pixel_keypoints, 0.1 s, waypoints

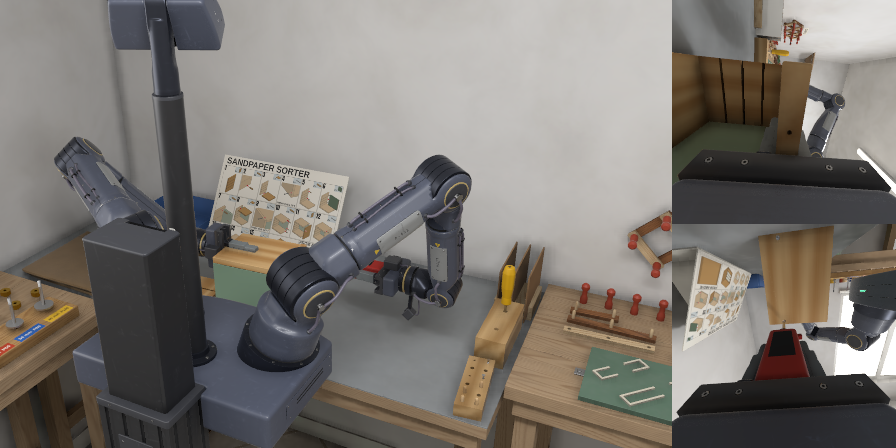R 48 103 1707, -89 -20 41, -46 40 -80, 42. L -208 74 1777, 92 17 -35, 0 -91 -43, 15. Base. Camera 1019, 0 -90 -43

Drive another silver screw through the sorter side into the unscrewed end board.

R559576503517553499508567504 L380530498420538498421548494 B500500500
